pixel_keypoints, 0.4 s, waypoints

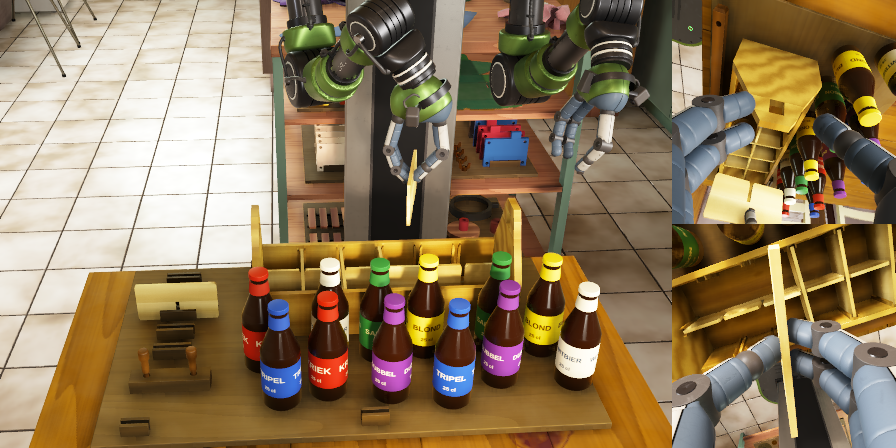R 117 -80 1273, -7 89 45, -98 -13 11, 0, tips 0 -8 144, 12 8 146, -12 8 146. L 369 -106 1293, -30 86 41, 27 49 -83, 38, tips 0 28 145, 12 -27 146, -12 -27 146. Base. Camera 1599, 0 -86 -51

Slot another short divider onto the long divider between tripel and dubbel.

R600396540596500539583500536t500519490i500483492m500483492 L767290500745410498724384501t500500500i500499500m500499500 B500500500
